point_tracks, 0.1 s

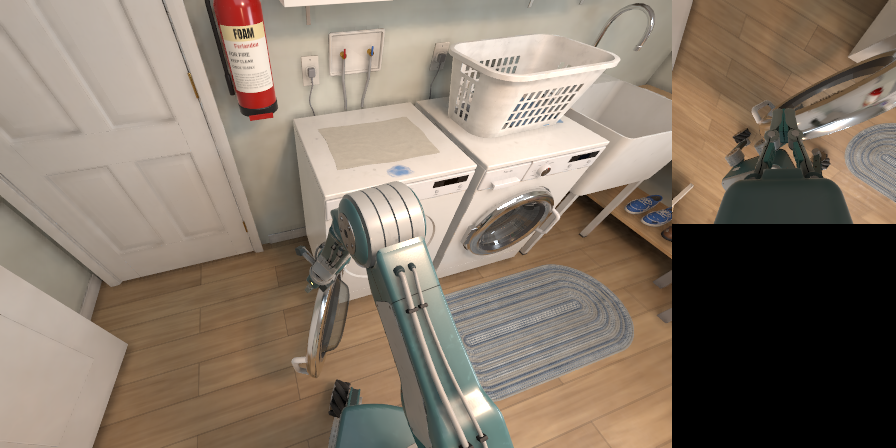R -83 199 861, -39 56 73, 62 -42 66, 0. Base. Head 14 48. Camera 1481, 0 -67 -75
0: (322.0, 270.3, 0.774)
1: (306.0, 289.3, 0.854)
2: (310.5, 285.6, 0.867)
base: (0.000, 0.000, 0.000)
head: (0.243, 0.839)

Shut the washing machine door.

0: (313.7, 270.2, 0.806)
1: (300.1, 290.7, 0.883)
2: (304.1, 286.7, 0.897)
